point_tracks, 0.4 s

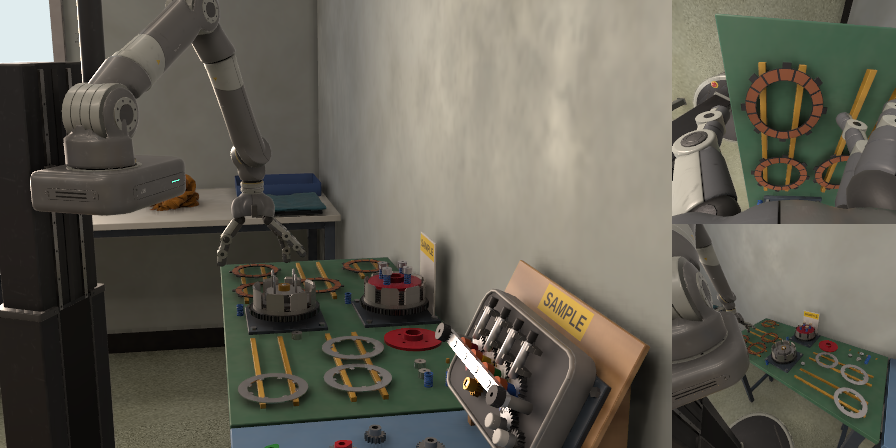R -217 88 2118, 1 98 22, 99 -5 16, 149, tips 0 -87 176, 30 125 157, 0 85 178, -30 124 157. Base. Camera 594, -1 -98 -22
0: (252.1, 211.8, 2.092)
1: (221.6, 257.6, 2.104)
2: (285.3, 254.3, 2.131)
3: (0.000, -0.087, 0.176)
4: (0.030, 0.125, 0.157)
5: (0.000, 0.085, 0.178)
6: (-0.030, 0.124, 0.157)
base: (0.000, 0.000, 0.000)

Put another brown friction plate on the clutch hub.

0: (252.2, 212.4, 2.092)
1: (221.8, 258.2, 2.105)
2: (285.2, 254.8, 2.131)
4: (0.030, 0.124, 0.157)
6: (-0.030, 0.125, 0.157)
